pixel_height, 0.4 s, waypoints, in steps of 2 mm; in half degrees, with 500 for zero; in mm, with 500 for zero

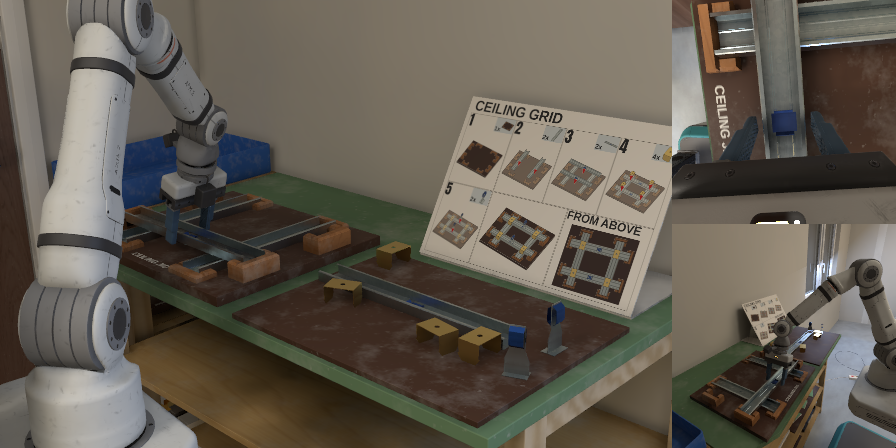R -287 568 1626, -22 95 23, 72 0 70, 63. Camera 1471, -1 33 94, 100 3 0

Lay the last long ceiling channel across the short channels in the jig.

R189222460499500499500
